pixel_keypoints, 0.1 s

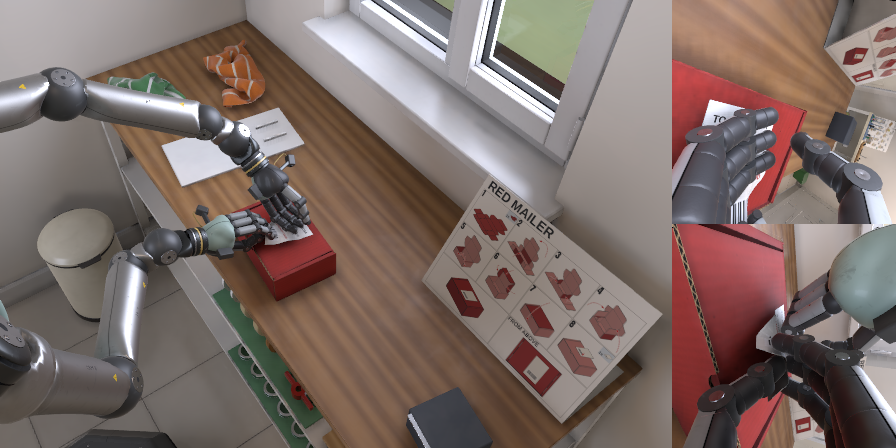R -162 15 1377, 81 -14 57, 29 -74 -60, 0, tips 0 -7 144, 23 -1 145, 0 7 147, -23 1 145. L -79 -9 1394, 62 76 21, 54 -21 -82, 12, tips 0 15 145, 23 -14 146, 0 -15 147, -23 -14 146. Base. Camera 1176, 0 -65 -76

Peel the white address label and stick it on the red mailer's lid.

R378520500t500504498i500500500m500489495r500500500 L433441507471497505462503509t500500500i500499500m500500500r500500500 B500500500
